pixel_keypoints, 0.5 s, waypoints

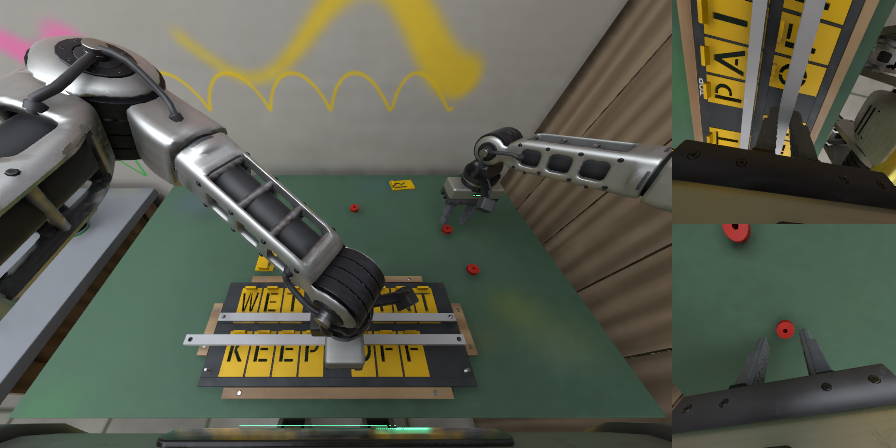R 309 -13 587, 0 65 76, -100 0 0, 40. L 10 197 385, 0 64 77, 0 77 -64, 16. Base. Head 0 50. Camera 492, 0 -65 -76

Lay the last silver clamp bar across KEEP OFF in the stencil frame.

R638438500 L524690473518722492518701467 B500500500
